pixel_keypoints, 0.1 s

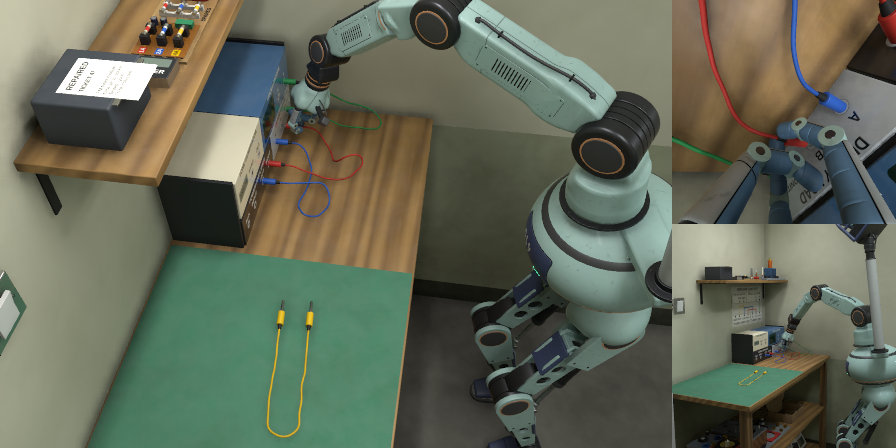R -93 -241 1777, -32 58 75, -93 -34 -14, 16, tips 0 29 101, 9 -5 139, -8 -5 139. Base. Camera 1211, -2 -66 -75

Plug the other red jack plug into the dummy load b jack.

R469301501463357501447348500t500500500i479501488m520500488
